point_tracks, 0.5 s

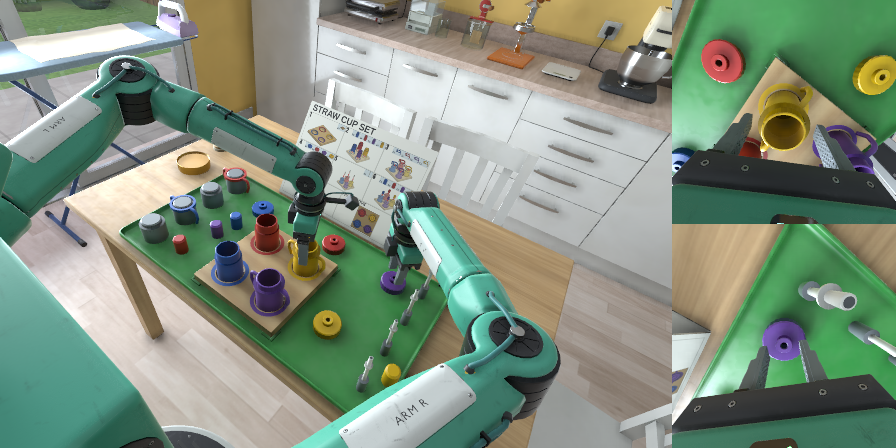R 150 120 883, -10 73 67, 16 68 -72, 40. L -69 54 852, -10 74 66, -15 65 -75, 82. Base. Camera 721, 10 -73 -67
0: (406.3, 237.2, 0.803)
1: (391.9, 262.2, 0.905)
2: (398.6, 280.9, 0.862)
10: (308.7, 206.9, 0.773)
11: (301.5, 260.9, 0.814)
12: (310.3, 231.3, 0.890)
base: (0.000, 0.000, 0.000)

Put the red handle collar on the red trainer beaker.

0: (406.3, 237.2, 0.802)
1: (391.9, 262.2, 0.904)
2: (398.6, 281.0, 0.861)
10: (293.8, 164.1, 0.760)
11: (287.2, 221.2, 0.802)
12: (297.8, 194.6, 0.878)
